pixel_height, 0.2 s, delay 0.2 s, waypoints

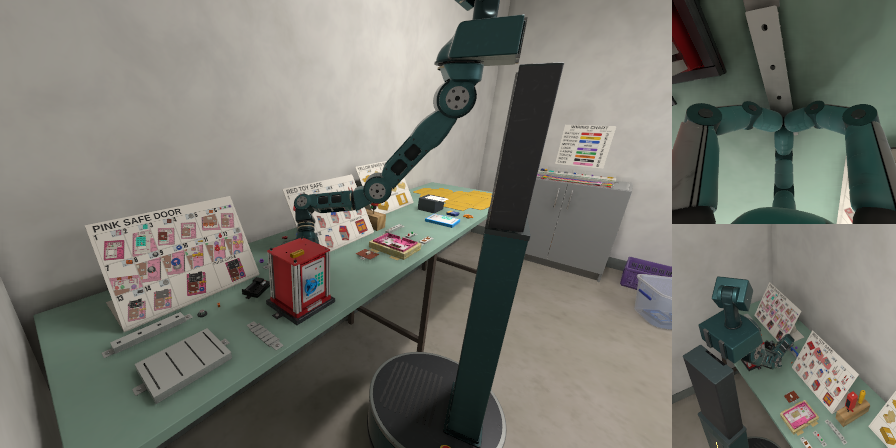R -99 549 970, 0 100 0, -13 0 99, 4, tips 0 -11 134, 9 5 135, -9 5 135. Base. Camera 559, 0 35 94, 100 -1 0

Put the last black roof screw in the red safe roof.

R306270014500500500496t500504498i494496496m506496495 B500500500
